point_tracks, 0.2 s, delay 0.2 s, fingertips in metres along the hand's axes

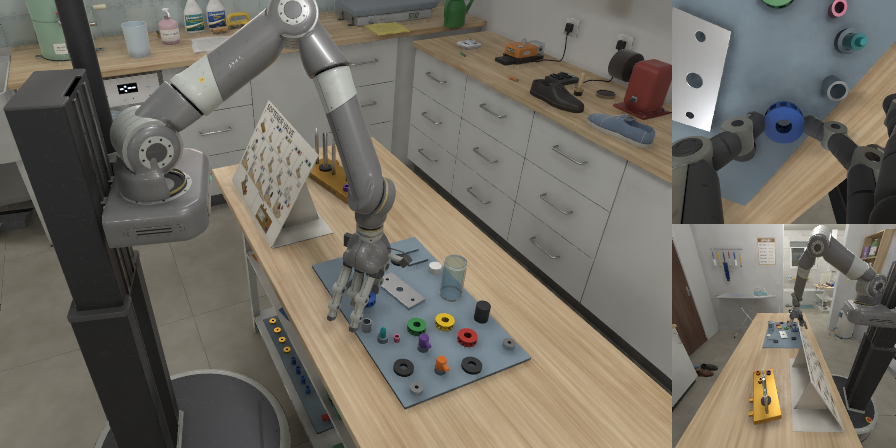R 74 167 1305, 0 82 57, -57 47 -68, 36, tips 0 -31 175, 30 104 172, 0 28 177, -30 103 172. Base. Camera 936, 0 -82 -57
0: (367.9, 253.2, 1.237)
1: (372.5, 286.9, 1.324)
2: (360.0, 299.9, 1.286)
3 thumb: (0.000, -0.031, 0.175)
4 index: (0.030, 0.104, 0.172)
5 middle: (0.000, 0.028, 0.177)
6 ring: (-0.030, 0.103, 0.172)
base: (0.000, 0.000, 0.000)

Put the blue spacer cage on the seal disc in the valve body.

0: (367.8, 248.3, 1.245)
1: (370.6, 283.6, 1.328)
2: (361.8, 293.2, 1.299)
3 thumb: (0.000, -0.015, 0.170)
4 index: (0.030, 0.096, 0.176)
5 middle: (0.000, 0.004, 0.168)
6 ring: (-0.030, 0.098, 0.176)
